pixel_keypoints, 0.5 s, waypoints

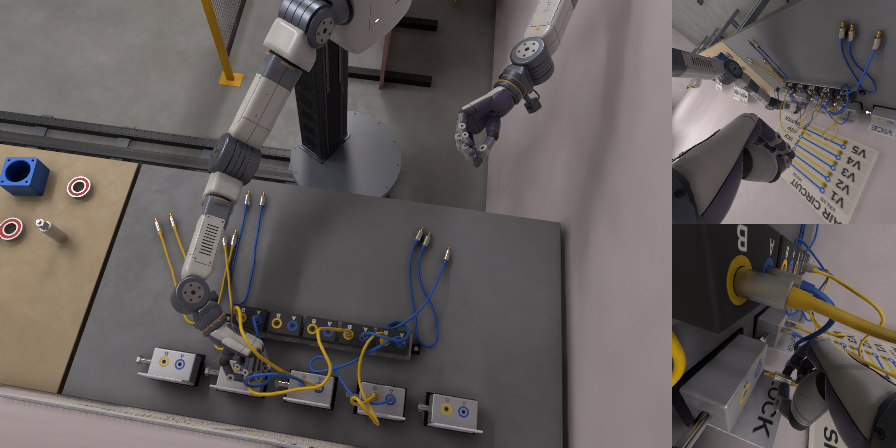R -186 335 1050, 4 100 6, 100 -4 0, 1, tips 17 35 105, 18 57 108, 6 45 63, -10 43 56, -22 41 51. L 276 -127 974, -15 90 -41, 85 -10 -52, 0, tips 14 -46 122, 22 -51 126, 4 -49 125, -13 -51 122, -28 -53 109. Base. Camera 1184, -1 -38 -92

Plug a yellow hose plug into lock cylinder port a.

R408650517407733517414733517t504520489i505480486m500500500r500499501l501499501 L642327500648400498634402501t504478489i497516493m501505497r500499500l500500500 B500500500
